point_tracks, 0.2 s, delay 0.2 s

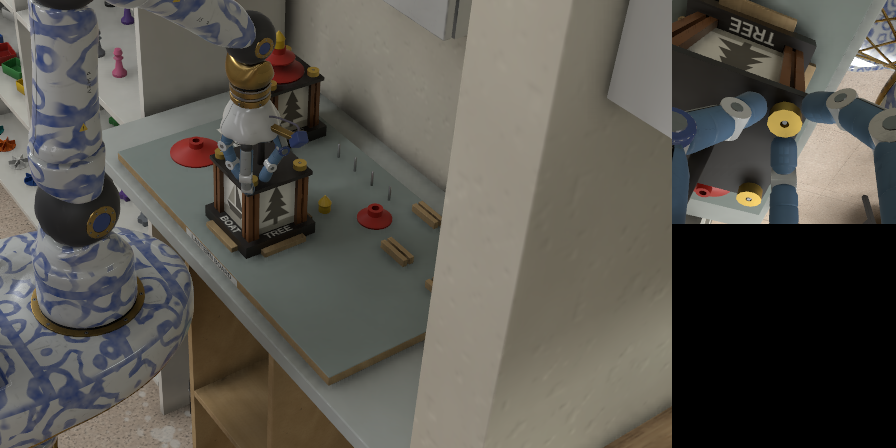R -130 -73 1724, -4 75 67, -91 25 -33, 26, tips 0 -21 147, 18 11 146, -18 10 147. Base. Camera 1173, 5 -78 -62
0: (249.6, 112.6, 1.644)
1: (264.1, 172.4, 1.731)
2: (236.3, 179.4, 1.716)
3: (0.000, -0.021, 0.147)
4: (0.018, 0.011, 0.146)
5: (-0.018, 0.010, 0.147)
base: (0.000, 0.000, 0.000)

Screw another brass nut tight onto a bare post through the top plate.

0: (249.2, 112.0, 1.644)
1: (263.1, 172.0, 1.730)
2: (237.3, 178.6, 1.716)
3: (0.000, -0.018, 0.147)
4: (0.016, 0.010, 0.146)
5: (-0.015, 0.009, 0.147)
